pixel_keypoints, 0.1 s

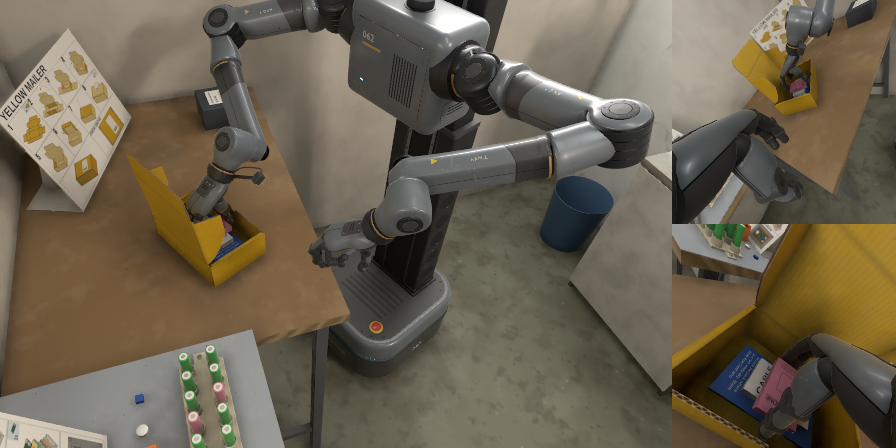R -301 16 1205, -5 70 71, -70 49 -53, 82, tips 17 -8 123, 28 90 125, 6 90 125, -13 42 56. L 13 74 992, -4 69 73, 97 19 -12, 60, tips 17 -9 123, 27 -84 124, 6 -85 124, -13 -41 67. Base. Camera 1743, 5 -69 -72

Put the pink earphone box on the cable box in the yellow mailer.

R368453500393492501356525498t500498499i500503500m500502500r500500500 L509492500524561500488548500t500500500i500501500m500500500r500500500 B500500500
